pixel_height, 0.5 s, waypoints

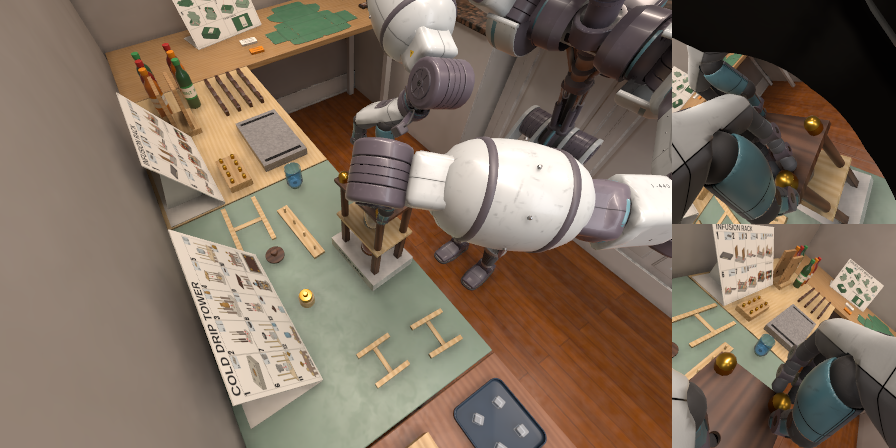R 69 531 571, 0 100 0, -70 0 71, 19, tips 21 38 153, 34 79 155, 9 76 153. L 78 532 410, 0 100 0, -9 0 -100, 19, tips 21 -37 153, 34 -75 155, 8 -78 155. Base. Camera 861, -3 82 58, 100 4 0

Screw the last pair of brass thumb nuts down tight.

R372154332499388500513t500494500i500505500m500509501 L382207332500388500514t500506500i500491500m501492500 B500500500
